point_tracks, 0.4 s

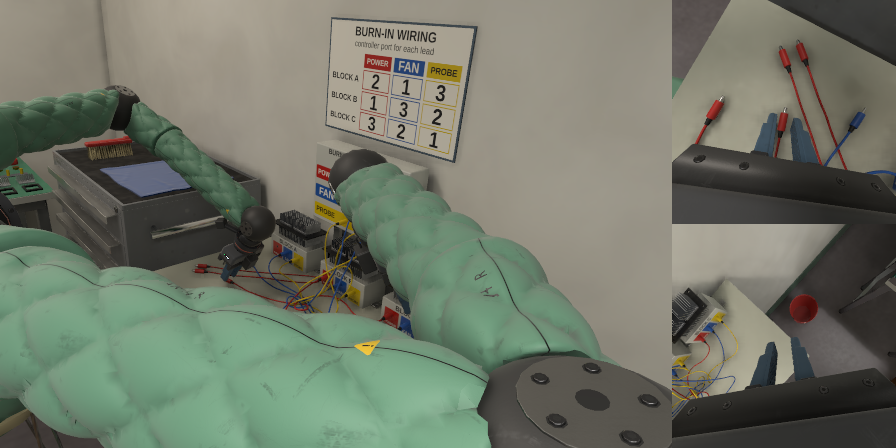R 108 116 738, 36 84 41, 13 39 -91, 20. L -289 135 1300, -47 66 59, 57 -28 77, 21. Base. Camera 1476, 6 -92 -39
0: (380.6, 234.1, 0.689)
1: (401.9, 291.7, 0.757)
2: (409.0, 305.8, 0.720)
10: (244.0, 245.1, 1.229)
11: (233.8, 270.3, 1.315)
12: (222.7, 275.7, 1.284)
base: (0.000, 0.000, 0.000)

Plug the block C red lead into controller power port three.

0: (380.8, 234.3, 0.688)
1: (402.1, 291.9, 0.757)
2: (409.1, 306.1, 0.720)
10: (243.9, 248.7, 1.233)
11: (233.9, 273.5, 1.320)
12: (222.7, 279.1, 1.288)
